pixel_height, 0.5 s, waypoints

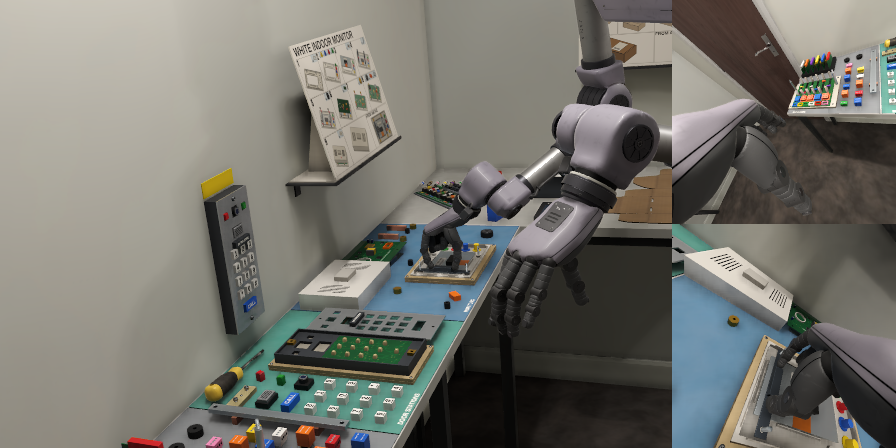R 168 673 1739, -2 100 0, -86 -2 52, 28, tips 15 14 124, 23 71 126, 5 45 63, -12 43 56, -28 40 51. L 204 423 909, 0 100 0, 93 0 36, 96, tips 15 12 123, 26 -105 124, 5 -106 125, -16 -106 122, -40 -102 103. Base. Camera 706, -3 30 95, 99 11 0

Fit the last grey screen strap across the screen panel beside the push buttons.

R436248066505485502508t500497500i501510500m500499510r500497509l501498507 L540307283 B500500500
